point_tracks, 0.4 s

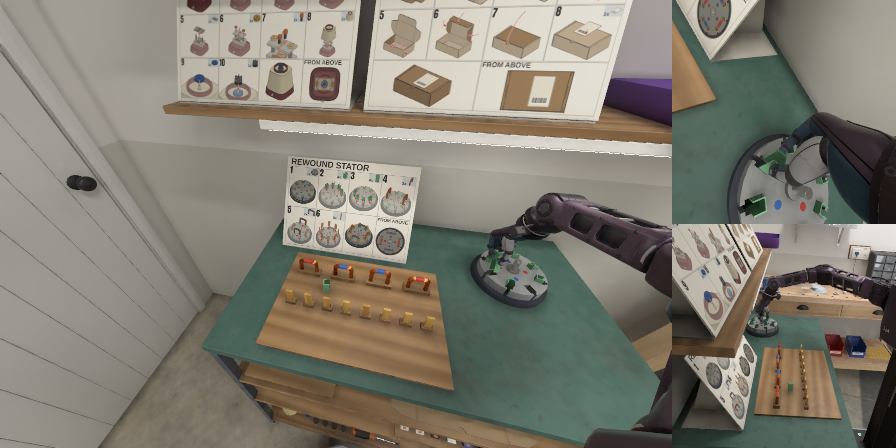R 441 96 613, 5 92 39, -13 -38 91, 5, tips 13 26 105, 13 52 106, 6 37 57, -8 35 50, -18 34 46. Base. Head -7 39. Camera 1418, 0 -77 -63
0: (507.4, 217.2, 0.566)
1: (499.9, 260.4, 0.601)
2: (492.5, 255.5, 0.625)
3: (0.013, 0.026, 0.105)
4: (0.013, 0.052, 0.106)
5: (0.006, 0.037, 0.057)
6: (-0.008, 0.035, 0.050)
7: (-0.018, 0.034, 0.046)
base: (0.000, 0.000, 0.000)
head: (-0.127, 0.687)

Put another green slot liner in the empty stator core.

0: (507.4, 220.5, 0.571)
1: (497.6, 262.3, 0.611)
2: (492.0, 258.3, 0.629)
3: (0.013, 0.032, 0.103)
4: (0.014, 0.047, 0.103)
5: (0.006, 0.037, 0.059)
6: (-0.009, 0.035, 0.051)
7: (-0.018, 0.034, 0.047)
head: (-0.125, 0.689)
